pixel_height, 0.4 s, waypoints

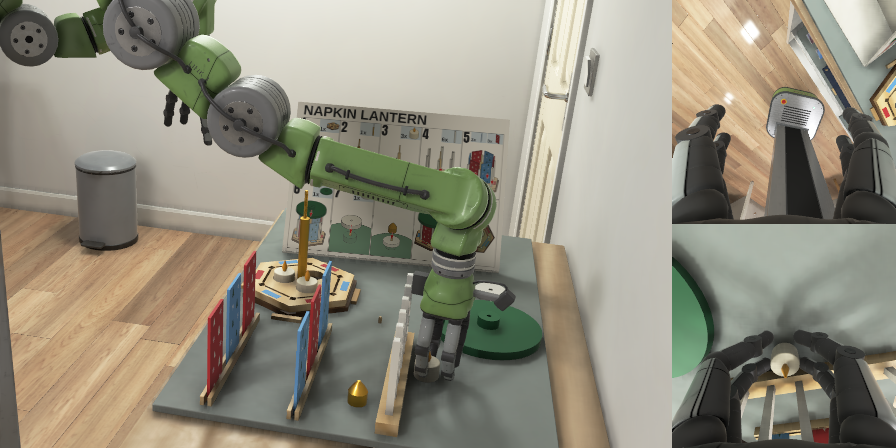R 193 615 1015, 0 100 0, -34 0 -94, 21, tips 18 -19 146, 18 18 146, -18 25 147, -18 -23 147. L -249 436 1546, 0 100 0, 65 0 -76, 126, tips 18 74 147, 18 -74 147, -18 -74 147, -18 74 147. Base. Camera 657, 3 37 93, 100 -7 0

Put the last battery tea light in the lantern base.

R442349058500496500487t500505497i500493497m500487495r500515495 L195127222 B500500500
